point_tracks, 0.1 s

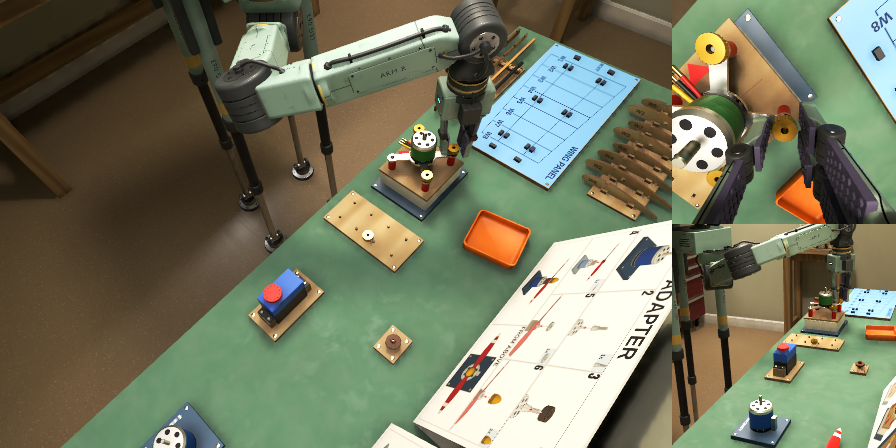R 223 -151 877, 8 52 85, 99 -14 0, 25. Camera 1648, -8 -53 -85
0: (463.0, 94.9, 0.775)
1: (441.5, 144.7, 0.877)
2: (464.9, 141.3, 0.877)

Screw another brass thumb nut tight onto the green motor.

0: (463.2, 95.2, 0.776)
1: (444.6, 149.3, 0.872)
2: (461.8, 137.5, 0.883)
